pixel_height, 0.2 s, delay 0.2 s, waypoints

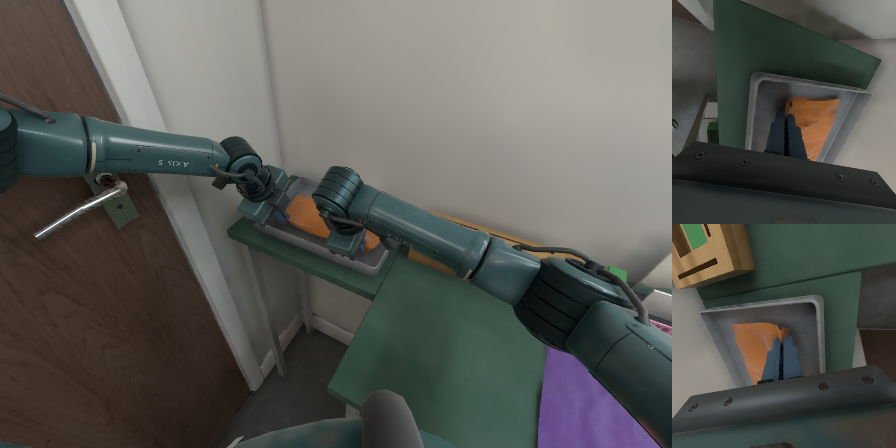R 48 449 438, 22 90 38, -38 44 -81, 2. L -121 451 525, 20 91 37, 45 -42 79, 3. Base. Head 8 42. Camera 480, 0 67 74, 100 0 0

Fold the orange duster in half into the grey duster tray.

R359243032500500500514 L281215030501499500515 B500499500 E498499
